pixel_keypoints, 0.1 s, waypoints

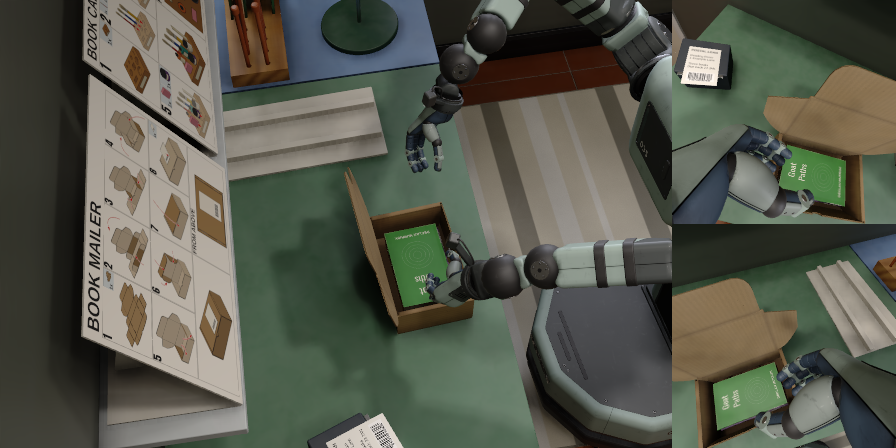R 170 -109 1750, 13 98 12, -64 -1 77, 41, tips 13 14 105, 17 67 106, 4 67 105, -11 67 102. L 184 77 1648, -10 -44 89, 51 -79 -33, 41, tips 13 -12 104, 17 -64 105, 3 -66 105, -11 -67 102. Base. Camera 1653, -7 -55 -83

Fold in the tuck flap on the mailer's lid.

R581315488599411499578411492t501505498i500496499m500497499r500497500 L610627494608558496589593495t500497500i500502500m500503500r500504500 B500500500
